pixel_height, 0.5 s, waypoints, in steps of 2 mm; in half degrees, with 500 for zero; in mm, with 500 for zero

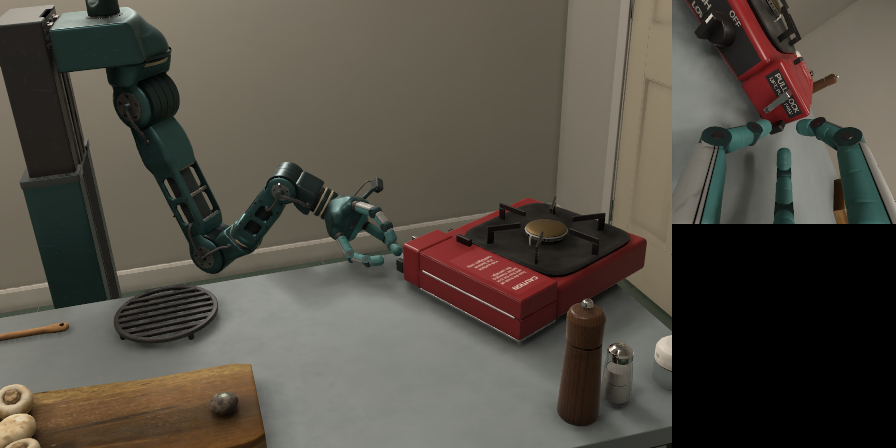R 52 630 1219, 63 24 -74, -58 -49 -65, 36, tips 0 -26 152, 22 13 152, -23 13 153. Camera 1547, -3 43 90, 100 7 0

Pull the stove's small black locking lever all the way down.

R397260450495500494501t500500500i500500500m500500500
